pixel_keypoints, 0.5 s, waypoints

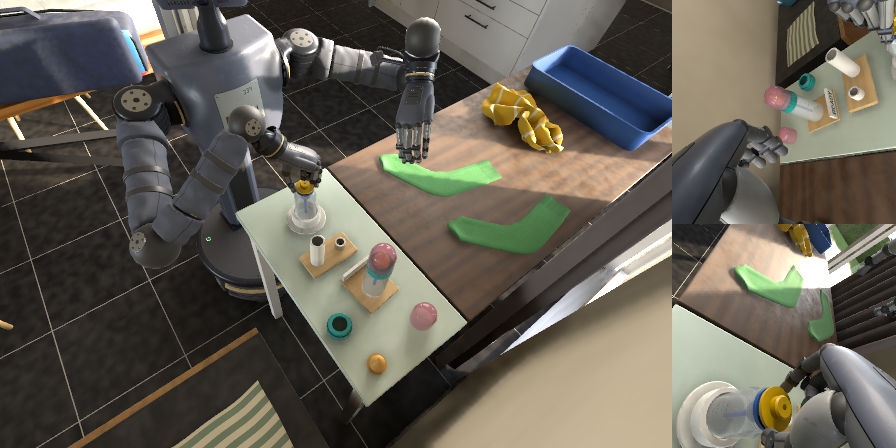R -76 -95 876, 4 71 70, 95 -25 20, 25, tips 15 19 124, 15 74 125, 6 45 62, -10 42 56, -22 41 51. L 176 -181 823, 27 64 72, 40 -75 52, 73, tips 15 -3 124, 21 -90 126, 4 -91 125, -12 -91 122, -28 -93 108. Base. Camera 825, 5 -56 -83

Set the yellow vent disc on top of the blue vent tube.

R463379504459446502479439504t500496500i500504500m500500500r500500500l501499501 L568313500580363502569404498t500500500i500500500m500500500r500500500l500500500 B500500500
